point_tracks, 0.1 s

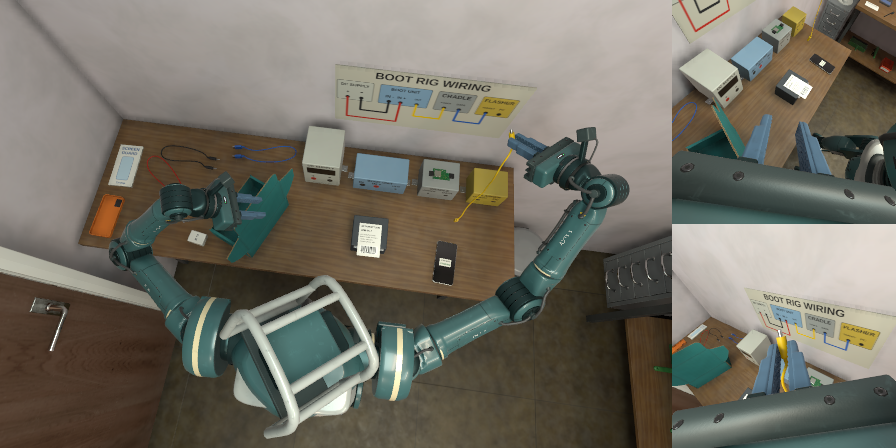R 404 -184 859, -50 -59 64, 84 -51 18, 11. L -196 -41 964, 68 3 74, 27 92 -29, 31. Base. Camera 1322, 0 -32 -95
0: (562.9, 167.2, 0.782)
1: (510.7, 143.8, 0.856)
2: (521.0, 137.4, 0.862)
10: (213.5, 203.3, 0.876)
11: (259.2, 215.9, 0.957)
12: (254.8, 197.7, 0.972)
base: (0.000, 0.000, 0.000)

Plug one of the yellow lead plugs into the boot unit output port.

0: (566.1, 173.4, 0.804)
1: (518.9, 147.3, 0.880)
2: (526.0, 143.5, 0.884)
10: (213.6, 203.2, 0.876)
11: (259.3, 215.8, 0.957)
12: (254.9, 197.6, 0.972)
